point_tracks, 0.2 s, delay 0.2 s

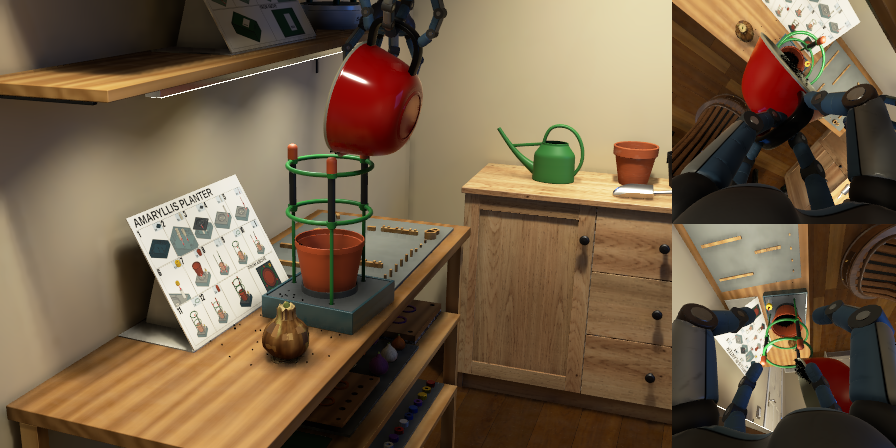R 102 -341 2095, -14 99 7, 23 10 -97, 109, tips 0 -65 179, 64 0 179, 0 64 179, -64 0 179. L 112 -387 1782, -21 90 39, -87 -35 35, 96, tips 0 50 177, 6 0 177, 0 -66 178, -6 0 177. Base. Camera 775, 0 -96 -29
0: (385.9, 25.6, 2.087)
1: (371.0, 78.7, 2.158)
2: (386.5, 75.5, 2.033)
3: (0.000, -0.065, 0.179)
4: (0.064, 0.000, 0.179)
5: (0.000, 0.064, 0.179)
6: (-0.064, 0.000, 0.179)
10: (405.9, -32.6, 1.735)
11: (365.7, 20.3, 1.802)
12: (417.8, 36.5, 1.761)
13: (0.000, 0.050, 0.177)
14: (0.006, 0.000, 0.177)
15: (0.000, -0.066, 0.178)
16: (-0.006, 0.000, 0.177)
base: (0.000, 0.000, 0.000)

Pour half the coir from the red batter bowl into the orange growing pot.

0: (386.0, 25.5, 2.086)
1: (371.2, 78.5, 2.157)
2: (386.7, 75.4, 2.032)
3: (0.000, -0.064, 0.179)
10: (441.0, -18.6, 1.711)
11: (394.1, 26.8, 1.778)
12: (437.3, 50.4, 1.751)
13: (0.000, 0.014, 0.161)
14: (-0.043, 0.000, 0.125)
15: (0.000, -0.002, 0.148)
16: (0.043, 0.000, 0.125)
